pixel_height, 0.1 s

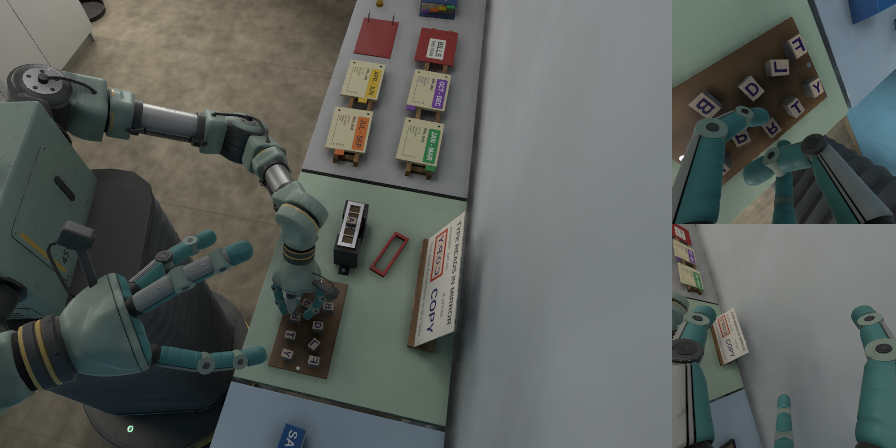R -107 431 186, 86 20 48, 52 -32 -79, 142, tips 0 -82 147, 71 41 147, -71 41 147. L -86 905 321, -10 88 -46, -20 -47 -86, 39, tips 0 -28 102, 24 -13 146, -23 -13 146. Camera 959, 0 86 51, 100 0 0

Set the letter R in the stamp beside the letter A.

R230282528500500500500 L293317040500500500501t500500500i499500500m500500500
